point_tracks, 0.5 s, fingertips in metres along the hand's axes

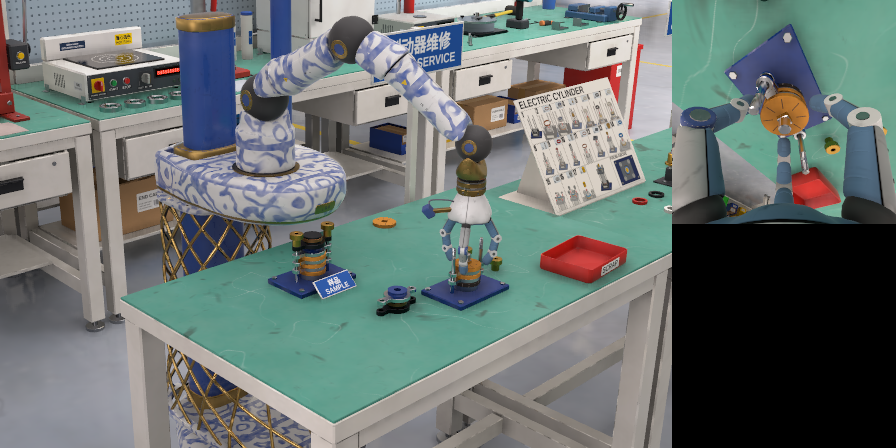R 273 75 2012, -1 94 35, 29 -34 90, 67, tips 0 -42 146, 35 21 146, -36 21 146. Base. Camera 848, 1 -94 -35
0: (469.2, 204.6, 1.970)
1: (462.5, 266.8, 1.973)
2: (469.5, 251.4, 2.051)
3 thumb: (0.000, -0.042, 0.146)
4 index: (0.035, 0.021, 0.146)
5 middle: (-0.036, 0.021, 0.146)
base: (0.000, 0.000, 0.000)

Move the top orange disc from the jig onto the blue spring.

0: (469.0, 206.4, 1.971)
1: (463.0, 267.3, 1.981)
2: (468.9, 254.4, 2.046)
3 thumb: (0.000, -0.033, 0.146)
4 index: (0.033, 0.018, 0.146)
5 middle: (-0.030, 0.017, 0.146)
